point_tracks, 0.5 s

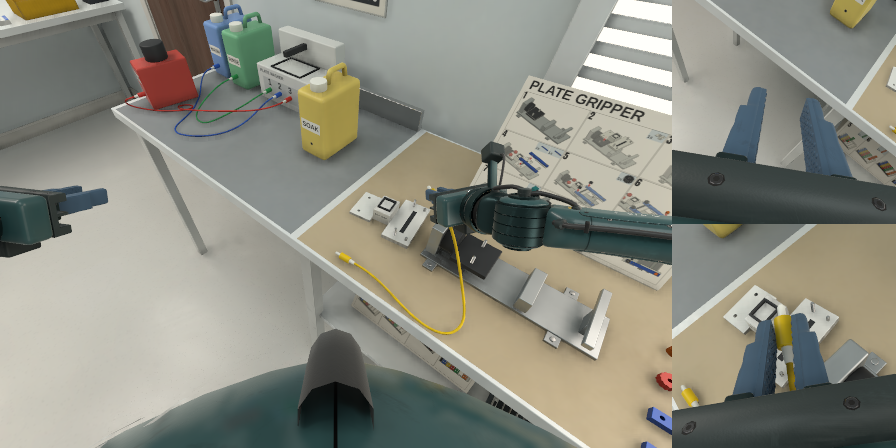R 191 -56 619, -23 -26 94, 96 -19 18, 14. L -341 -38 442, 17 -27 95, 98 11 -14, 29. Base. Head 0 48. Camera 582, 0 -67 -74
0: (476.0, 206.5, 0.506)
1: (427.7, 194.9, 0.616)
2: (443.7, 191.8, 0.622)
10: (-23.3, 217.3, 0.329)
11: (99.4, 196.5, 0.439)
12: (68.1, 193.0, 0.446)
base: (0.000, 0.000, 0.000)
head: (-0.001, 0.838)

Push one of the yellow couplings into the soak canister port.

0: (475.8, 206.6, 0.506)
1: (430.8, 194.4, 0.617)
2: (440.3, 192.5, 0.621)
10: (-17.3, 228.3, 0.338)
11: (107.0, 194.2, 0.436)
12: (74.6, 187.8, 0.448)
